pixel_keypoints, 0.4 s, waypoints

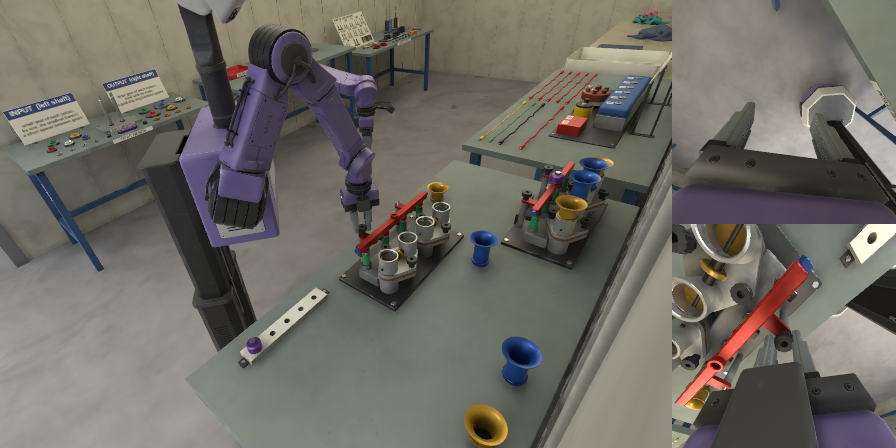R 72 6 1066, 10 80 59, -97 21 -13, 25. L 120 -294 1424, 10 80 59, -12 60 -79, 78. Base. Camera 781, -10 -80 -59

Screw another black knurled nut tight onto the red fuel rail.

R522447500534498501515504499 L529336500530391500532374500 B500500500
